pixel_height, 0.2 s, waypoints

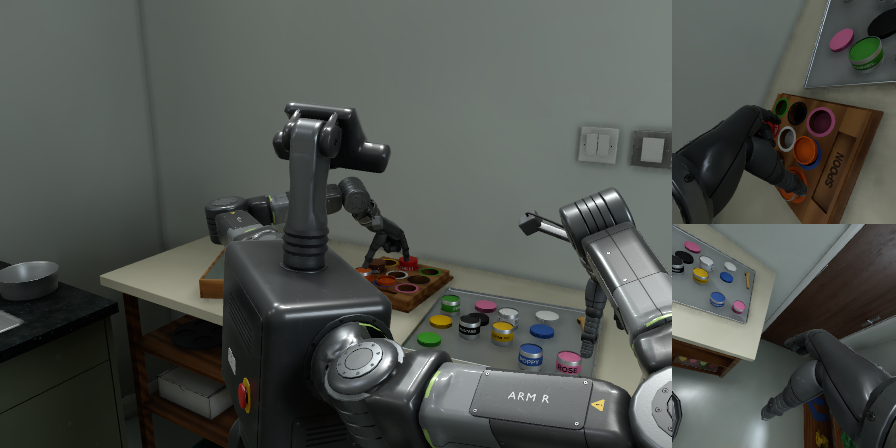R 381 415 784, 0 100 0, 75 0 66, 96, tips 15 -12 123, 21 106 124, 4 106 125, -13 107 122, -28 104 102. L 123 560 1481, -8 98 19, -92 0 -38, 72, tips 15 12 123, 15 -106 124, 6 -44 74, -10 -40 66, -21 -39 59. Base. Camera 646, 0 29 96, 100 1 0

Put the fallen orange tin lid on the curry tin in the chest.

R606335231500500500500 L386261084510500504489t500490502i500509502m500500500r500500500l500500500 B500500500
